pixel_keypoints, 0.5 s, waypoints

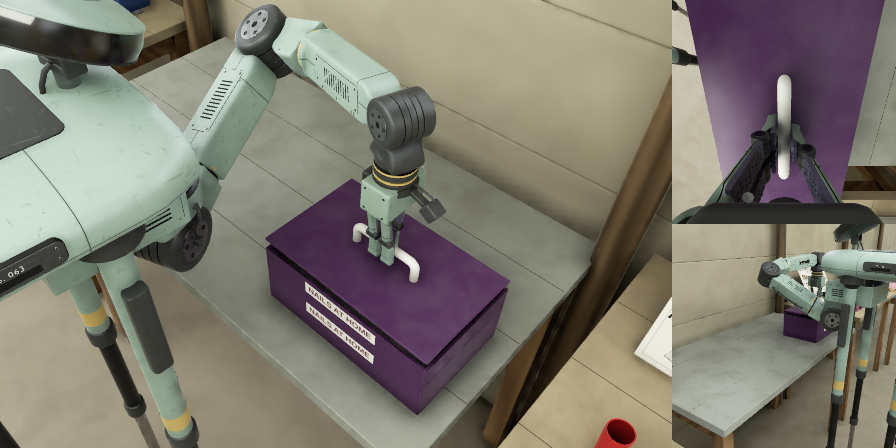R 79 34 994, -2 70 72, 70 -51 51, 13. Base. Camera 914, 1 -70 -71

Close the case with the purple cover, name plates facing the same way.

R555456508544543510553533504 B500500500
